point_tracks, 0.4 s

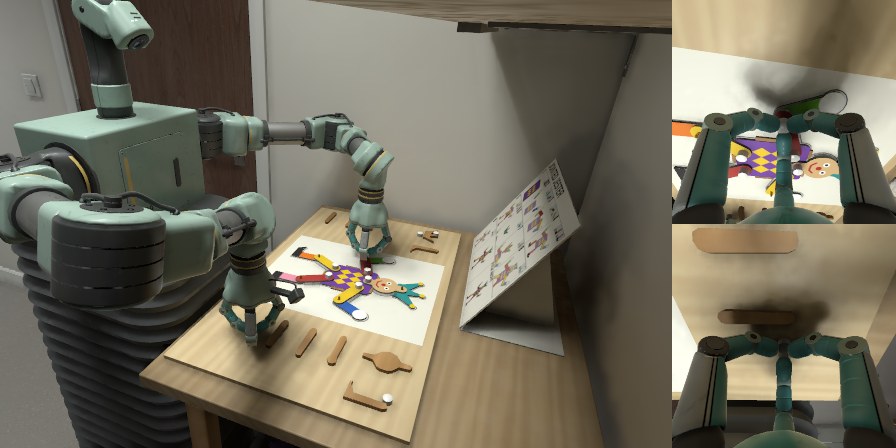R -154 206 769, -4 90 44, -78 25 -58, 12, tips 0 -15 130, 12 7 129, -12 7 129. L 74 77 1034, -4 90 43, 96 -9 28, 10, tips 0 12 132, 12 -7 132, -11 -7 132. Base. Camera 547, 4 -90 -44
0: (248.7, 279.9, 0.717)
1: (259.7, 330.5, 0.779)
2: (244.2, 337.5, 0.760)
3: (0.000, -0.015, 0.130)
4: (0.012, 0.007, 0.129)
5: (-0.012, 0.007, 0.129)
10: (368.5, 209.9, 0.982)
11: (370.3, 253.3, 1.038)
12: (359.1, 254.6, 1.030)
13: (0.000, 0.012, 0.132)
14: (0.012, -0.007, 0.132)
15: (-0.011, -0.007, 0.132)
base: (0.000, 0.000, 0.000)

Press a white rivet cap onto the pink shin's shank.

0: (248.6, 283.0, 0.719)
1: (261.6, 332.3, 0.784)
2: (242.2, 341.2, 0.760)
3: (0.000, -0.018, 0.132)
4: (0.016, 0.009, 0.133)
5: (-0.016, 0.010, 0.133)
10: (368.1, 214.5, 0.987)
11: (368.1, 257.6, 1.041)
12: (360.6, 258.5, 1.036)
13: (0.000, -0.002, 0.121)
14: (-0.010, 0.006, 0.111)
15: (0.011, 0.005, 0.110)
